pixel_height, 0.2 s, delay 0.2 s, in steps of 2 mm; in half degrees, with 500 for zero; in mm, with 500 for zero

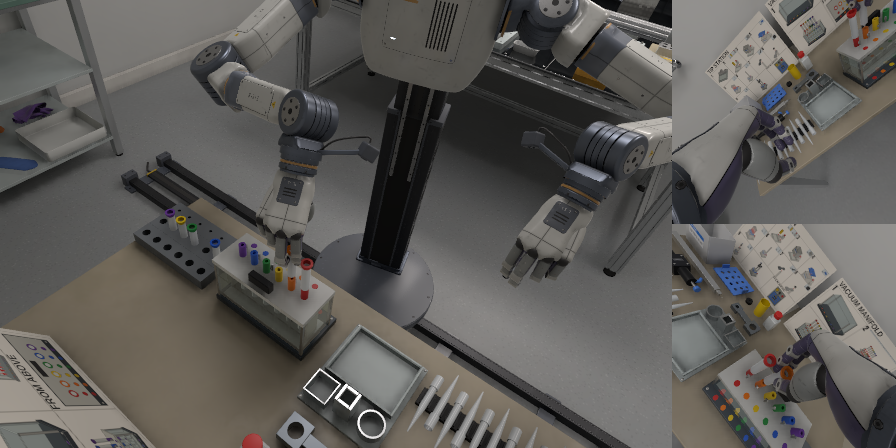R -18 576 501, 0 100 -1, -24 -1 -97, 6, tips 14 36 125, 24 56 126, 6 59 125, -10 43 56, -22 42 51. L 344 551 471, 0 100 0, 67 0 74, 16, tips 15 -31 124, 24 -62 125, 7 -63 125, -10 -40 66, -21 -39 59. Camera 1593, 6 71 70, 100 -9 0

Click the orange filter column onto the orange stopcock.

R293255505499500499494t502513496i498492497m500494498r500499500l501499501 L517269521500500500499t500500500i500500500m500501500l500500500
